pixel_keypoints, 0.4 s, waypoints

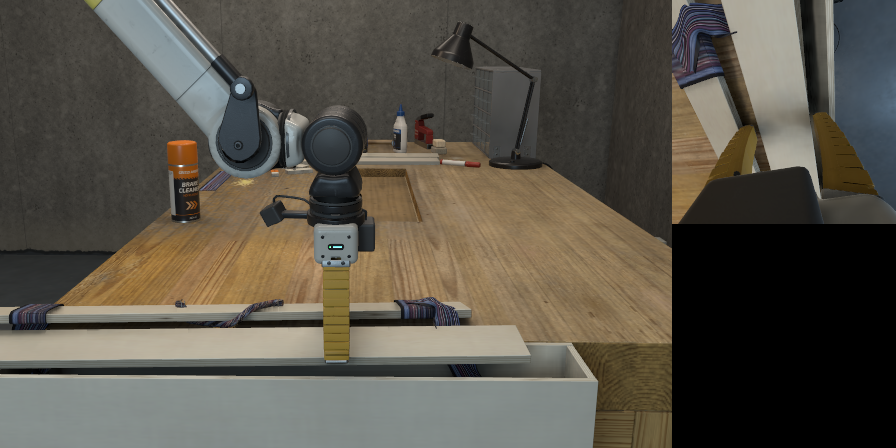R 1 147 904, 1 94 33, 0 33 -94, 84. Camera 478, 0 -97 -24

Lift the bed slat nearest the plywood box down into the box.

R499548504500647506500709502
